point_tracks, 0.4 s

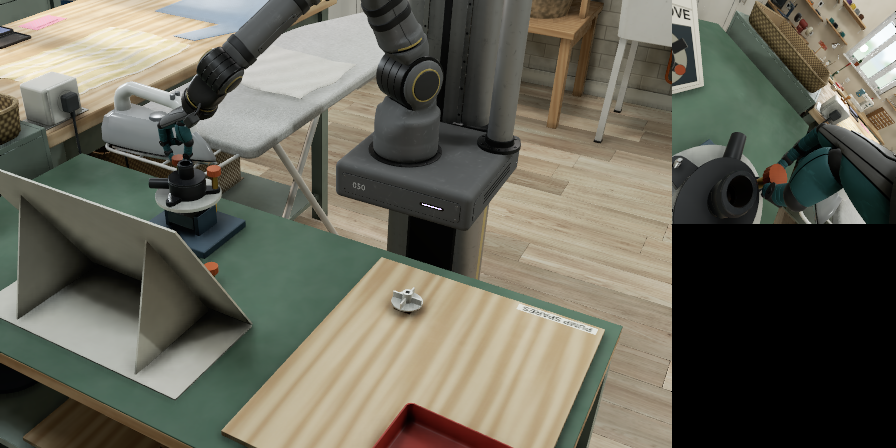R -296 -124 1460, 0 84 54, -87 -27 41, 11, tips 13 22 105, 13 54 105, 6 37 55. Base. Camera 811, 1 -85 -53
0: (170.1, 97.0, 1.396)
1: (183.6, 158.5, 1.454)
2: (170.7, 154.7, 1.466)
3: (0.013, 0.022, 0.105)
4: (0.013, 0.054, 0.105)
5: (0.006, 0.037, 0.055)
base: (0.000, 0.000, 0.000)

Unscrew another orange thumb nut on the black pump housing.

0: (170.5, 97.0, 1.397)
1: (182.7, 156.2, 1.463)
2: (171.9, 157.2, 1.459)
3: (0.013, 0.036, 0.101)
4: (0.015, 0.039, 0.101)
5: (0.006, 0.037, 0.053)
